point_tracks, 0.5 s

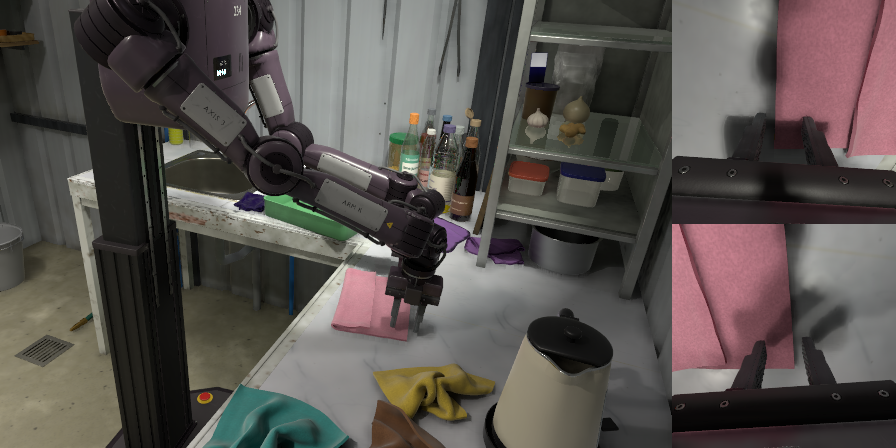R 148 213 1117, -14 89 43, 97 20 -10, 38. L 177 144 1279, -15 89 43, -97 -21 10, 38. Camera 676, 5 -91 -42
0: (415.5, 274.7, 1.065)
1: (390.6, 319.2, 1.120)
2: (417.2, 325.2, 1.114)
10: (417.7, 238.7, 1.227)
11: (395.4, 278.8, 1.282)
12: (418.7, 284.2, 1.276)

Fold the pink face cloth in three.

0: (416.2, 279.3, 1.068)
1: (390.6, 323.0, 1.122)
2: (417.0, 329.5, 1.116)
10: (417.3, 240.8, 1.230)
11: (395.0, 280.7, 1.285)
12: (418.2, 286.1, 1.279)
